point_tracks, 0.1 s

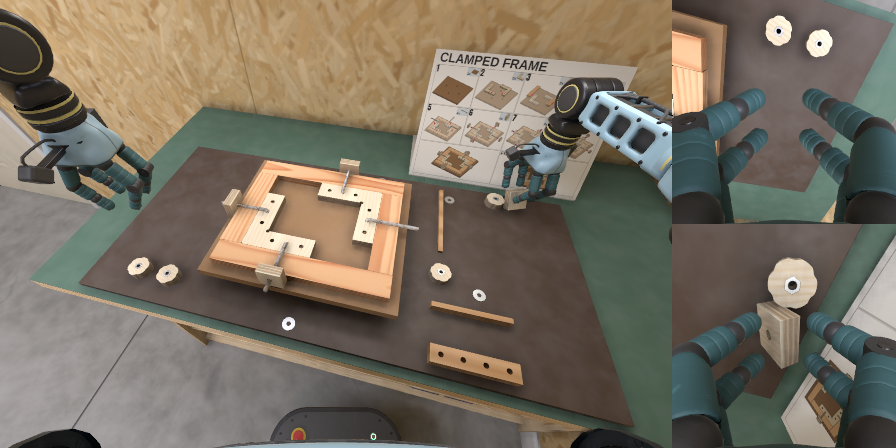R 431 -80 653, 0 61 79, -14 -78 61, 33, tips 19 -24 131, 19 25 131, -19 24 131, -19 -25 131. L -346 -49 456, 0 62 79, -100 0 0, 27, tips 19 21 131, 19 -21 131, -19 -21 131, -19 21 131. Base. Head 0 52. Camera 529, 0 -61 -79
0: (550.1, 146.4, 0.558)
1: (524.9, 197.1, 0.637)
2: (512.6, 181.0, 0.669)
3: (0.019, -0.024, 0.131)
4: (0.019, 0.025, 0.131)
5: (-0.019, 0.024, 0.131)
6: (-0.019, -0.025, 0.131)
10: (69.6, 128.7, 0.362)
11: (110.2, 193.4, 0.456)
12: (138.7, 193.4, 0.456)
13: (0.019, 0.021, 0.131)
14: (0.019, -0.021, 0.131)
15: (-0.019, -0.021, 0.131)
16: (-0.019, 0.021, 0.131)
base: (0.000, 0.000, 0.000)
head: (-0.001, 0.907)

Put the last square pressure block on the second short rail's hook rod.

0: (549.3, 150.9, 0.561)
1: (523.7, 199.8, 0.642)
2: (512.9, 185.6, 0.670)
3: (0.019, -0.022, 0.131)
4: (0.019, 0.022, 0.131)
5: (-0.019, 0.022, 0.131)
6: (-0.019, -0.022, 0.131)
10: (69.3, 128.8, 0.361)
11: (110.0, 193.5, 0.456)
12: (138.6, 193.5, 0.456)
14: (0.019, -0.022, 0.131)
base: (0.000, 0.000, 0.001)
head: (0.001, 0.908)
